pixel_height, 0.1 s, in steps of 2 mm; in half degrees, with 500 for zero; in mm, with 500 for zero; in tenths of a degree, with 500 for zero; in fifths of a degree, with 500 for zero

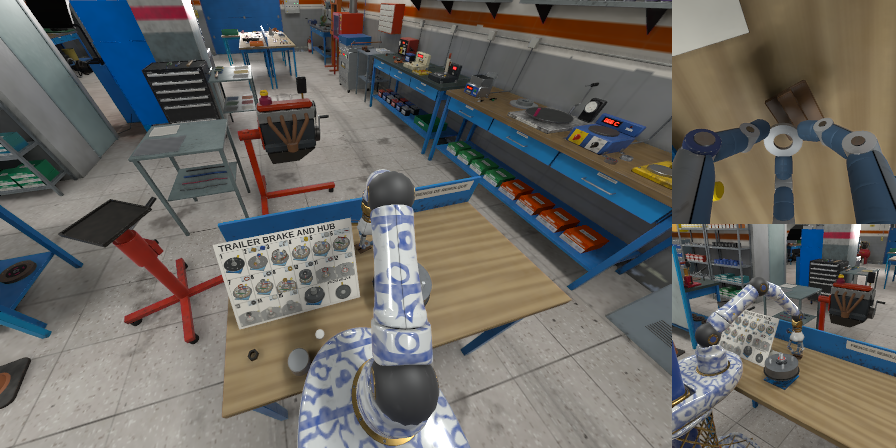R 129 745 613, 0 100 0, 49 -1 87, 30, tips 0 -23 146, 19 12 146, -20 11 146. Base. Head -15 46. Camera 1616, 0 72 70, 100 0 0

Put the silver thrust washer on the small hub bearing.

R372242454500500500485t500513495i484490492m517492492
